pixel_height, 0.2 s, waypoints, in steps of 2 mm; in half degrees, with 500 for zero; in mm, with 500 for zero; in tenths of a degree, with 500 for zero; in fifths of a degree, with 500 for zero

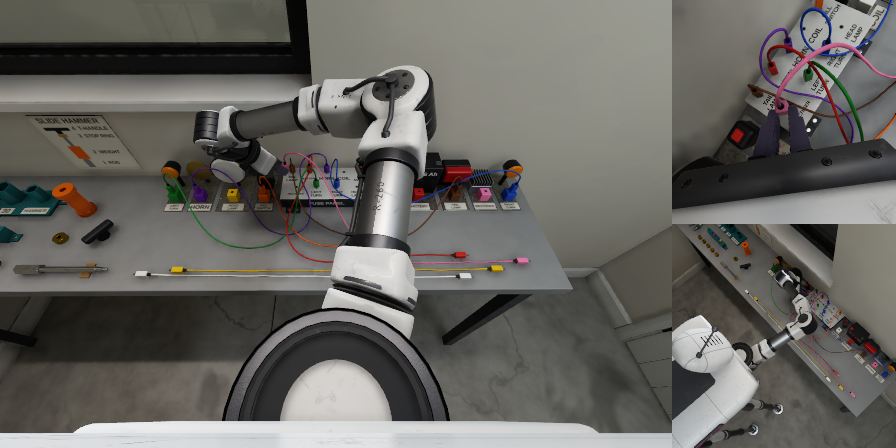R -147 517 542, 41 82 41, 71 0 -71, 13. Base. Head 0 55. Camera 1448, 0 82 57, 100 0 0

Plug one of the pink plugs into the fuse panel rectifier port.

R282174453500500500487 B500500500 E499500
